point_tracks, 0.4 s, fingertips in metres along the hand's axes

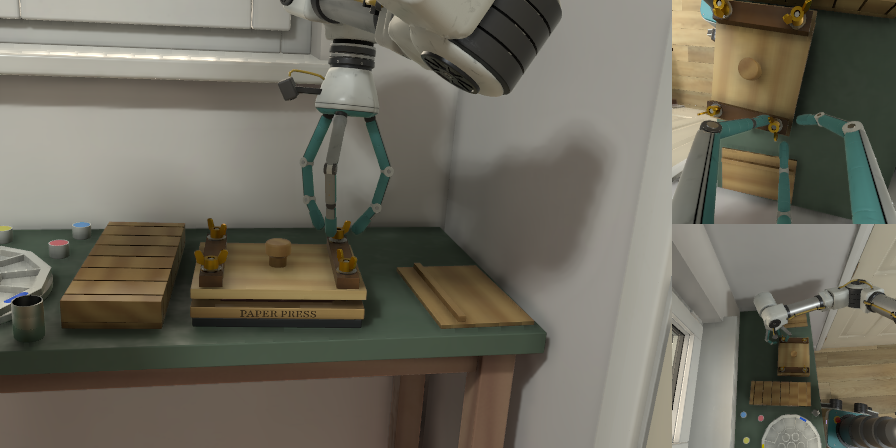R 1 0 995, -9 99 14, 22 -11 97, 45, tips 0 -30 200, 25 14 199, -24 14 199. Base. Camera 380, 5 -95 -30
0: (344.0, 132.5, 0.979)
1: (330.0, 226.2, 0.964)
2: (340.5, 220.7, 1.027)
3 thumb: (0.000, -0.030, 0.200)
4 index: (0.025, 0.014, 0.199)
5 middle: (-0.024, 0.014, 0.199)
base: (0.000, 0.000, 0.000)

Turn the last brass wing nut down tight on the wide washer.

0: (353.7, 129.4, 1.009)
1: (339.9, 220.2, 0.994)
2: (349.6, 215.2, 1.057)
4 index: (0.026, 0.014, 0.199)
5 middle: (-0.024, 0.015, 0.199)
